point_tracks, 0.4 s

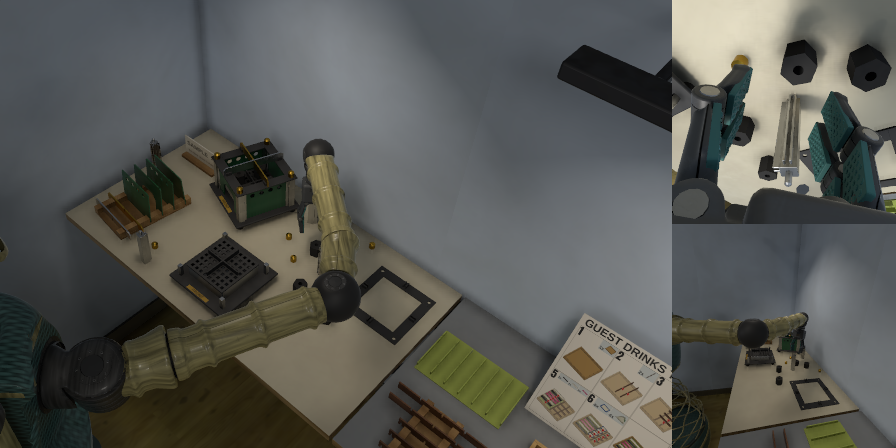R -63 0 1982, -7 82 57, 100 2 9, 60. Base. Camera 2332, 8 -69 -72
0: (315.4, 188.1, 1.914)
1: (299.6, 222.8, 1.978)
2: (326.9, 223.3, 1.986)
base: (0.000, 0.000, 0.000)

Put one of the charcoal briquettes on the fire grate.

0: (319.2, 193.3, 1.938)
1: (304.1, 228.2, 2.001)
2: (331.1, 227.6, 2.010)
